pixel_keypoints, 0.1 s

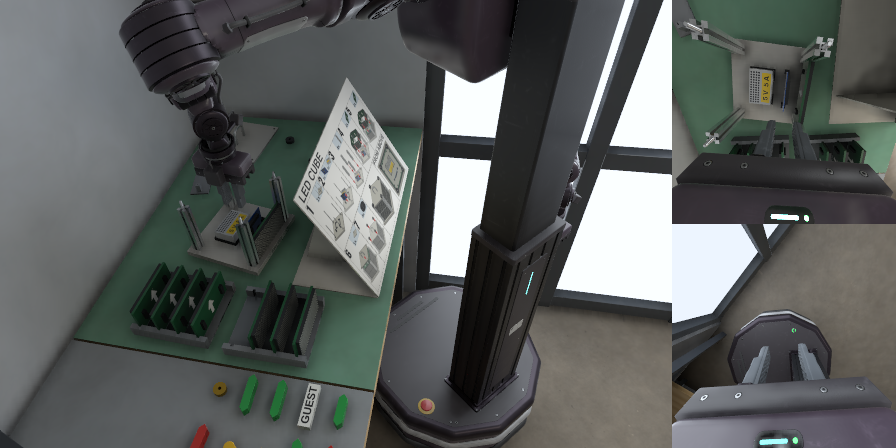R 568 67 1447, 8 69 72, 59 54 -59, 40. L -216 -52 1098, 8 69 72, 93 21 -31, 24. Base. Camera 1724, -8 -69 -72

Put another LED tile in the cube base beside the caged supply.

R710489500 L368411478393480480375475479
